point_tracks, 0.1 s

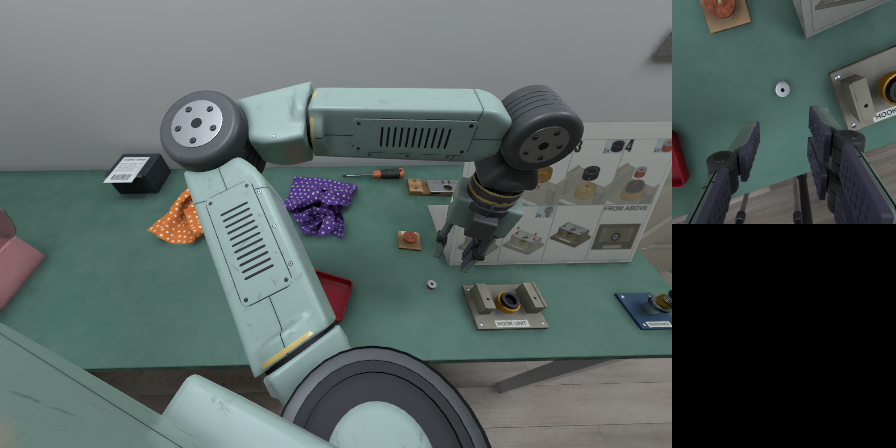R 214 53 474, 0 64 76, 93 29 -24, 38. Base. Head 22 50. Camera 1323, 0 -64 -77
0: (481.2, 206.3, 0.382)
1: (436.4, 247.1, 0.481)
2: (469.5, 257.2, 0.467)
base: (0.000, 0.000, 0.000)
head: (0.384, 0.872)

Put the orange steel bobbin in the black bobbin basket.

0: (470.3, 222.6, 0.417)
1: (431.0, 257.3, 0.517)
2: (461.6, 267.0, 0.502)
head: (0.383, 0.872)
